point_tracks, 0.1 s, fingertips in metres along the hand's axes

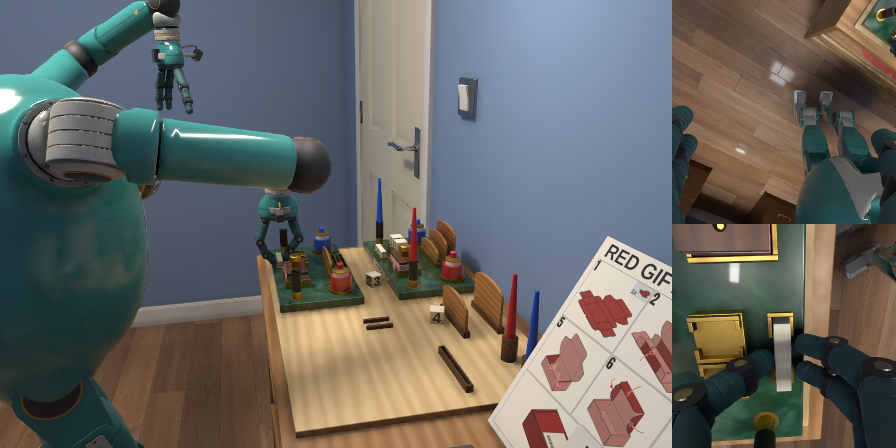R -132 72 1265, -2 95 31, -98 4 -20, 16, tips 0 -16 145, 12 16 147, -12 16 147. L -389 -287 1328, 3 95 30, 62 22 -75, 126, tips 0 75 145, 12 -74 147, -12 -74 147. Base. Camera 507, -3 -95 -31
0: (277.4, 204.2, 1.229)
1: (285.7, 253.6, 1.269)
2: (270.3, 254.5, 1.262)
3 thumb: (0.000, -0.016, 0.145)
4 index: (0.012, 0.016, 0.147)
5 middle: (-0.012, 0.016, 0.147)
10: (169.1, 53.1, 1.292)
11: (187.6, 106.5, 1.273)
12: (163.2, 103.2, 1.383)
13 thumb: (0.000, 0.075, 0.145)
14 index: (0.012, -0.074, 0.147)
15 middle: (-0.012, -0.074, 0.147)
base: (0.000, 0.000, 0.000)

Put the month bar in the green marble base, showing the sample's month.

0: (277.9, 202.8, 1.229)
1: (286.3, 252.3, 1.269)
2: (270.6, 253.1, 1.262)
3 thumb: (0.000, -0.017, 0.146)
5 middle: (-0.012, 0.017, 0.147)
